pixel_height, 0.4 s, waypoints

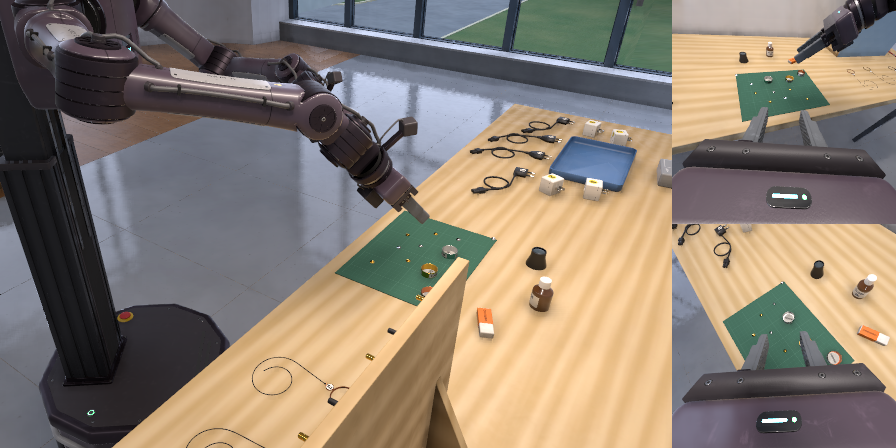R 143 478 845, 60 73 32, 43 4 -90, 45. L 44 471 1051, 51 42 -75, -81 -6 -58, 45. Camera 602, 1 52 85, 100 -1 0

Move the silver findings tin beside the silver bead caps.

R444238044496501498500 L366198052511488501500
